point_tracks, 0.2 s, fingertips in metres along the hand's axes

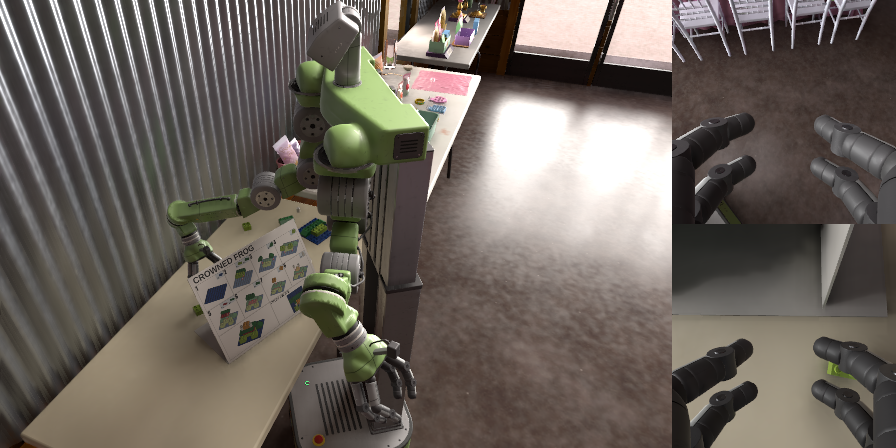R -427 194 1697, 34 89 30, -66 46 -59, 44, tips 18 -30 147, 18 30 147, -18 29 146, -18 -29 146. L 112 338 926, 53 83 19, -54 50 -67, 43, tips 18 30 146, 18 -30 147, -18 -30 147, -18 30 147. Base. Camera 1279, 1 -80 -60
0: (195.6, 248.8, 1.661)
1: (218.0, 274.6, 1.716)
2: (202.9, 284.3, 1.678)
3 thumb: (0.018, -0.030, 0.147)
4 index: (0.018, 0.030, 0.147)
5 middle: (-0.018, 0.029, 0.146)
6 ring: (-0.018, -0.029, 0.146)
10: (361.3, 353.7, 0.904)
11: (386.8, 416.3, 0.905)
12: (402.4, 391.0, 0.948)
13 thumb: (0.018, 0.030, 0.146)
14 index: (0.018, -0.030, 0.147)
15 middle: (-0.018, -0.030, 0.147)
16 ring: (-0.018, 0.030, 0.147)
base: (0.000, 0.000, 0.000)

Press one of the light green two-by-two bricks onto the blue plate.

0: (190.6, 255.4, 1.646)
1: (212.6, 282.8, 1.694)
2: (196.0, 291.7, 1.659)
5 middle: (-0.018, 0.029, 0.147)
6 ring: (-0.018, -0.030, 0.146)
10: (361.2, 353.8, 0.904)
11: (386.7, 416.5, 0.905)
12: (402.3, 391.1, 0.948)
14 index: (0.018, -0.030, 0.146)
15 middle: (-0.018, -0.030, 0.146)
16 ring: (-0.018, 0.030, 0.146)
